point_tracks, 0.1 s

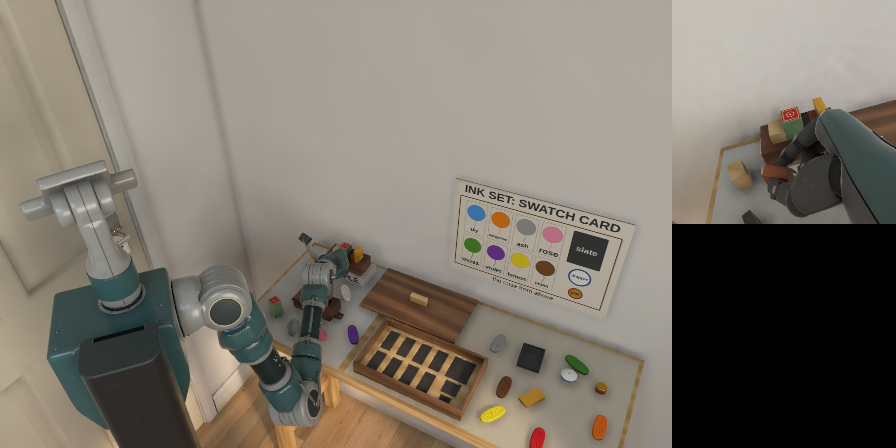R -35 107 1642, -37 14 92, 85 -37 39, 3, tips 15 32 124, 16 56 125, 6 44 66, -9 40 58, -21 40 53. Base. Camera 1177, -6 -79 -61
0: (338.1, 256.4, 1.532)
1: (319.5, 261.3, 1.638)
2: (326.2, 258.2, 1.647)
3: (0.015, 0.032, 0.124)
4: (0.016, 0.056, 0.125)
5: (0.006, 0.044, 0.066)
6: (-0.009, 0.040, 0.058)
7: (-0.021, 0.040, 0.053)
base: (0.000, 0.000, 0.000)

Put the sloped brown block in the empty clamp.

0: (339.3, 255.8, 1.532)
1: (319.9, 261.2, 1.636)
2: (325.7, 258.3, 1.645)
3: (0.016, 0.043, 0.121)
4: (0.018, 0.046, 0.122)
5: (0.006, 0.044, 0.064)
6: (-0.009, 0.041, 0.057)
7: (-0.021, 0.041, 0.052)
